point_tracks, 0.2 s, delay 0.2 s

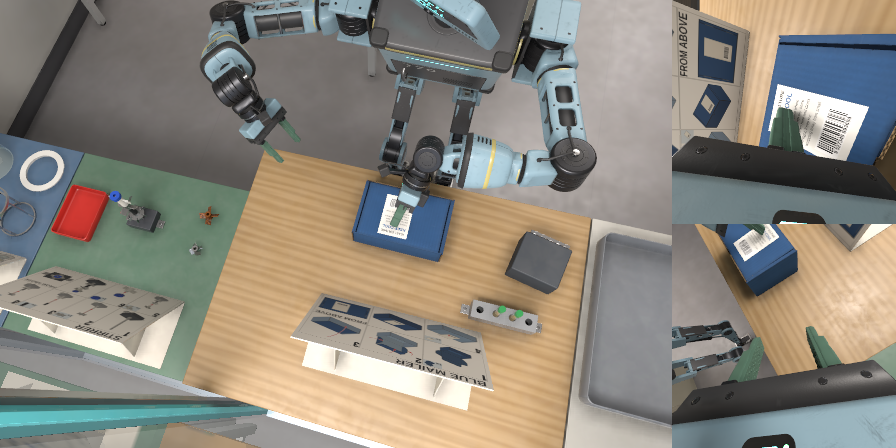R -125 -194 1301, 55 59 59, -59 78 -23, 60. L 153 -7 1311, -31 75 58, 26 -52 81, 0. Base. Camera 1337, -7 -33 -94
0: (255.7, 113.3, 1.231)
1: (295.5, 135.4, 1.311)
2: (276.4, 158.7, 1.292)
10: (413.1, 183.2, 1.241)
11: (395.1, 218.3, 1.319)
12: (393.8, 222.3, 1.303)
base: (0.000, 0.000, 0.000)

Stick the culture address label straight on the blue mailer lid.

0: (255.8, 113.0, 1.231)
1: (295.5, 135.2, 1.310)
2: (276.5, 158.4, 1.292)
10: (415.1, 175.9, 1.258)
11: (397.3, 211.0, 1.336)
12: (396.0, 214.9, 1.320)
